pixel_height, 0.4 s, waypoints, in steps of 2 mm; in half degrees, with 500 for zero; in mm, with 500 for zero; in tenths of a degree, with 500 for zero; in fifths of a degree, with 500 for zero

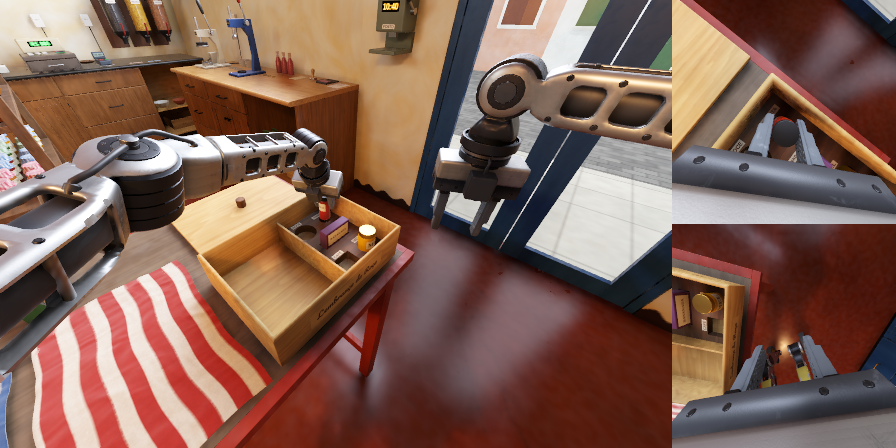R 204 272 323, 0 100 0, 96 0 -27, 52. L -31 389 551, 12 91 41, 96 0 -29, 29. Base. Head 3 40. Camera 1275, 0 64 76, 100 0 0

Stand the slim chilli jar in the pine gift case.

R455223501 L324205438500500500497 B500500500 E500501
